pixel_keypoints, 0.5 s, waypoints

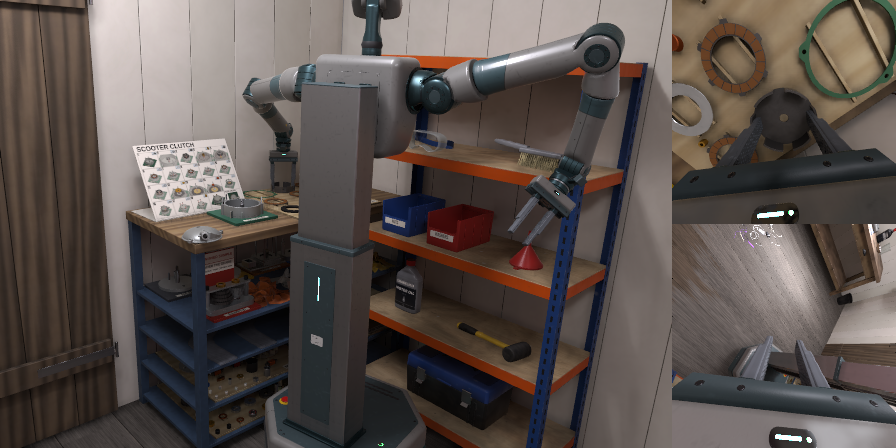R 505 31 1558, -64 75 -15, -76 -65 -2, 42. L -249 -178 2661, -4 96 28, -97 3 -23, 82. Base. Camera 1470, 4 -96 -28

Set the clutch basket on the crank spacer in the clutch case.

R707467500 L443391474429431474454431475 B500500500
